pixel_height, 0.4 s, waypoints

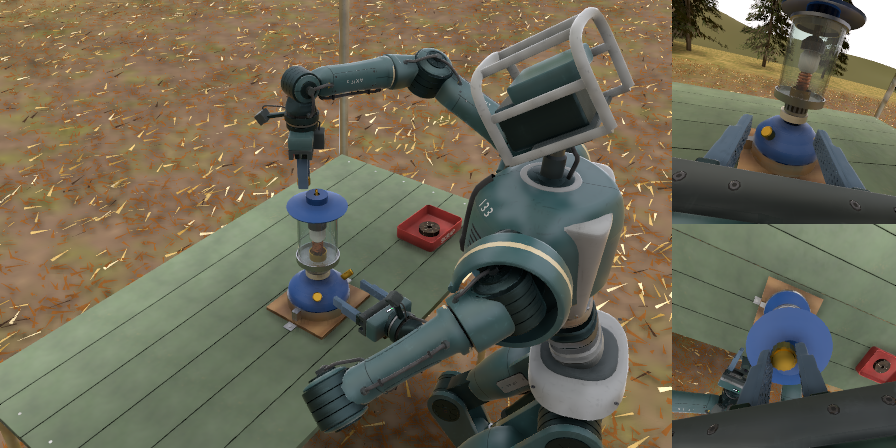R -69 669 1166, 0 100 -1, 5 1 100, 27. L 34 884 1045, -69 0 72, 72 0 69, 70. Base. Camera 1015, 0 56 83, 100 0 0

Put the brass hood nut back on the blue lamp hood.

R306178345500499500473 L351293131 B500500500
